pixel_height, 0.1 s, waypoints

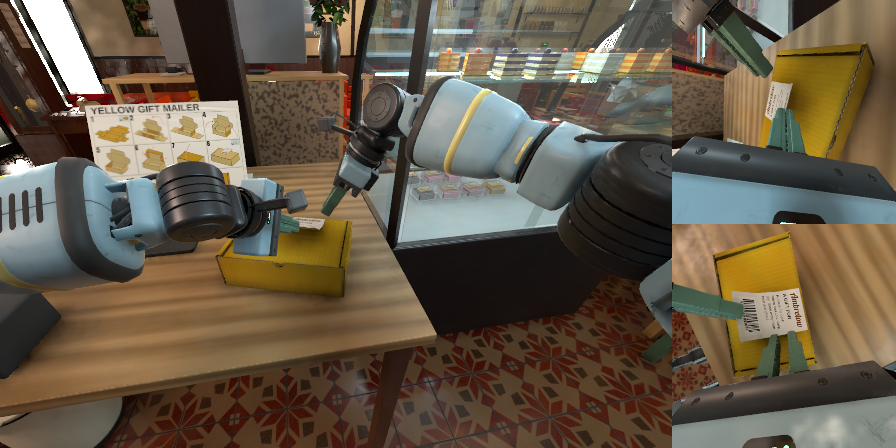R -15 265 454, -49 87 6, 13 0 99, 12. L -82 274 398, 35 63 70, -8 76 -64, 0. Base. Camera 402, 0 56 83, 100 0 0

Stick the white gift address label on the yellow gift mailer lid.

R310211120500499500500 L290237109500500500499 B500499500
